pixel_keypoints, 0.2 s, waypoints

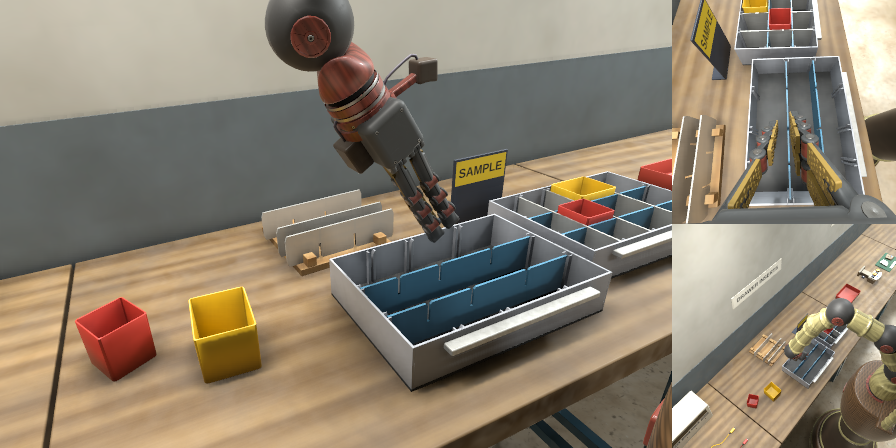R 122 -10 568, 53 63 57, 43 37 -82, 18. Camera 369, -5 -90 -43

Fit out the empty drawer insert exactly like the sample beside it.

R515369575549462565564475568
